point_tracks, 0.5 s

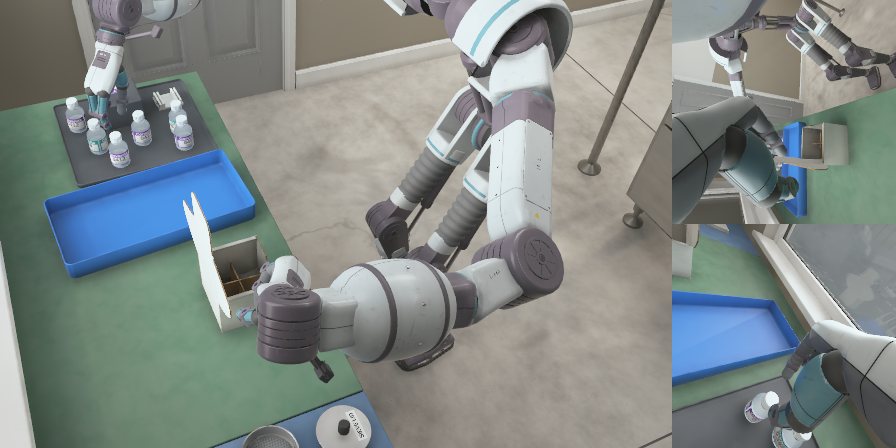R -530 -258 1691, -5 69 72, -36 66 -66, 26, tips 21 25 153, 22 89 154, 9 54 93. L -133 123 1157, -60 27 75, -41 70 -59, 20, tips 22 -30 153, 23 -86 155, 9 -54 93. Base. Camera 1234, 5 -68 -73
0: (103.4, 72.2, 1.604)
1: (117.9, 109.3, 1.706)
2: (107.1, 120.0, 1.676)
3: (0.021, 0.025, 0.153)
4: (0.022, 0.089, 0.154)
5: (0.009, 0.054, 0.093)
10: (295.0, 283.3, 1.067)
11: (247.7, 308.1, 1.145)
12: (259.4, 289.4, 1.169)
13: (0.022, -0.030, 0.153)
14: (0.023, -0.086, 0.155)
15: (0.009, -0.054, 0.093)
base: (0.000, 0.000, 0.000)

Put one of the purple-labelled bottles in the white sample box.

0: (102.4, 73.3, 1.609)
1: (116.9, 110.3, 1.711)
2: (106.1, 121.1, 1.681)
3: (0.021, 0.026, 0.153)
4: (0.022, 0.090, 0.154)
5: (0.008, 0.054, 0.094)
10: (295.3, 283.3, 1.067)
11: (247.9, 308.1, 1.145)
12: (259.6, 289.4, 1.168)
13: (0.022, -0.030, 0.154)
15: (0.008, -0.054, 0.094)
